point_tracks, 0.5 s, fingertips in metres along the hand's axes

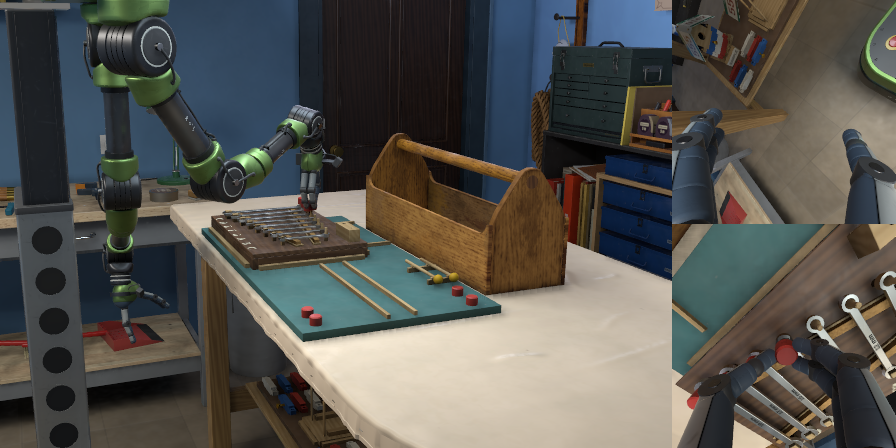R -65 -60 2215, -1 98 19, -25 18 -95, 15, tips 0 -16 145, 12 17 146, -12 15 146. L -572 297 2459, 50 77 41, -52 64 -57, 126, tips 0 75 145, 12 -74 147, -12 -74 147. Base. Camera 1528, 0 -97 -23
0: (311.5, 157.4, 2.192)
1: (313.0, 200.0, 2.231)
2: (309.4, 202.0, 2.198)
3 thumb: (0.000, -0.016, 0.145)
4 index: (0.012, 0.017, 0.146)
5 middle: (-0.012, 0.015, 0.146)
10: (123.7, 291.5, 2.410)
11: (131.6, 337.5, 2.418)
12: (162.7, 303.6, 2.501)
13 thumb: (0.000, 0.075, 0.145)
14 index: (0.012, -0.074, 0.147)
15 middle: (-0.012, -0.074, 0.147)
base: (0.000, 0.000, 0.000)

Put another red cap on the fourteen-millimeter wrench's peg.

0: (310.8, 159.8, 2.193)
1: (311.6, 202.7, 2.225)
2: (309.5, 203.9, 2.205)
3 thumb: (0.000, -0.006, 0.141)
4 index: (0.012, 0.007, 0.142)
5 middle: (-0.012, 0.005, 0.143)
10: (123.7, 291.4, 2.410)
11: (131.5, 337.4, 2.417)
12: (162.7, 303.6, 2.501)
